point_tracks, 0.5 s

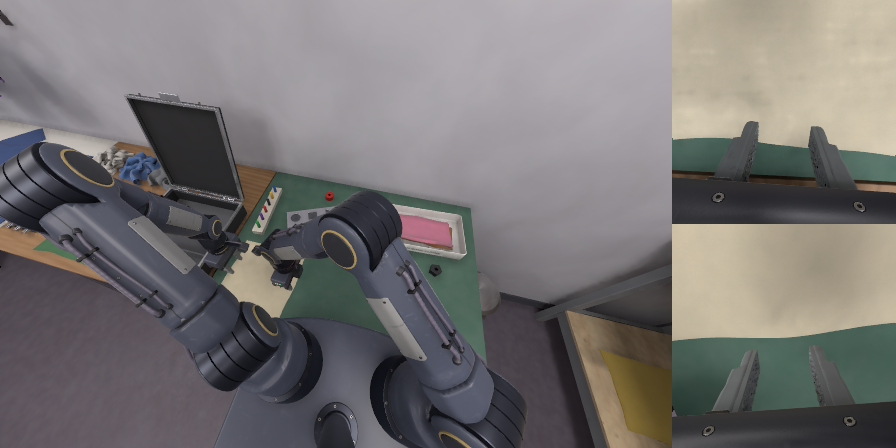R -145 186 747, 0 58 81, 28 -78 56, 43. L -352 139 783, 0 58 81, -28 78 -56, 43. Base. Head 14 54. Camera 1576, 0 -58 -81
0: (284.5, 263.2, 0.650)
1: (287.3, 288.0, 0.730)
2: (294.8, 270.6, 0.765)
10: (219.0, 245.6, 0.685)
11: (228.6, 271.2, 0.765)
12: (238.3, 255.1, 0.800)
base: (0.000, 0.000, 0.000)
head: (0.243, 0.948)

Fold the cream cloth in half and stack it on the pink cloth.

0: (278.8, 267.3, 0.665)
1: (282.1, 291.1, 0.745)
2: (289.6, 273.9, 0.780)
10: (215.1, 250.0, 0.700)
11: (224.8, 274.5, 0.780)
12: (234.5, 258.6, 0.815)
head: (0.244, 0.946)
